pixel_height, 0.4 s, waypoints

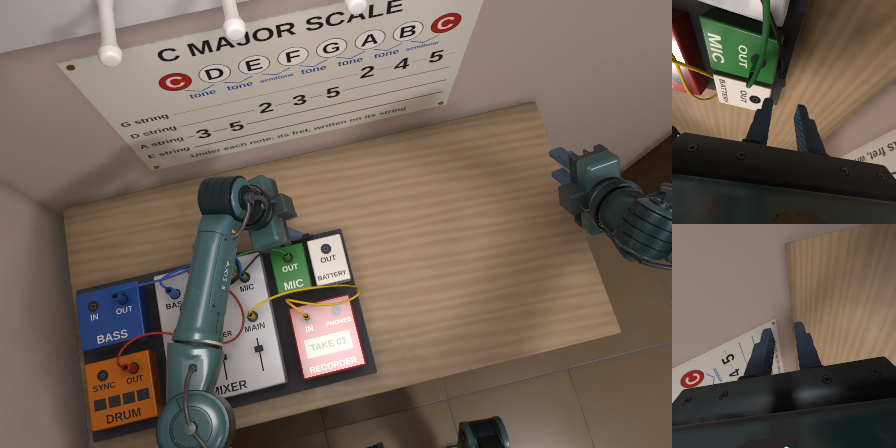R 330 807 321, -17 71 68, 28 70 -66, 26. L -89 942 265, 36 93 7, -26 2 96, 28. Base. Camera 1039, -1 96 27, 100 1 0

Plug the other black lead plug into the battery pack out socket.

R559164231 L293224092500500500488
